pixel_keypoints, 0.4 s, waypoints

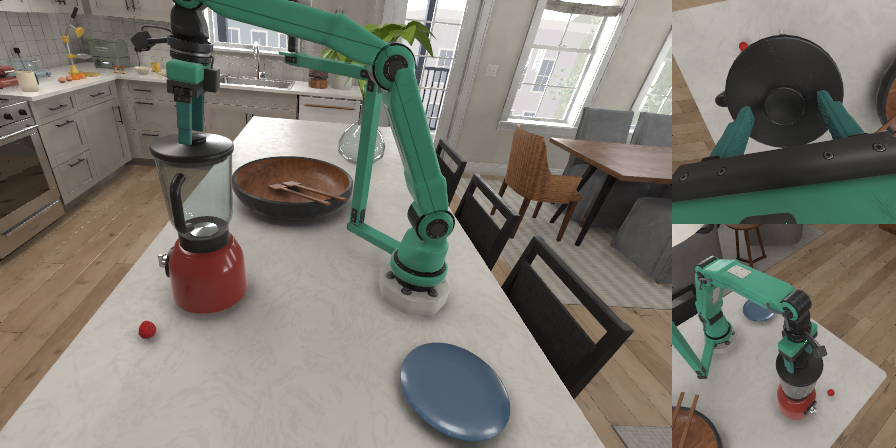R -267 -173 636, -19 85 49, -9 -51 86, 76. Camera 585, 9 -86 -50

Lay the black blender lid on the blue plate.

R355263507
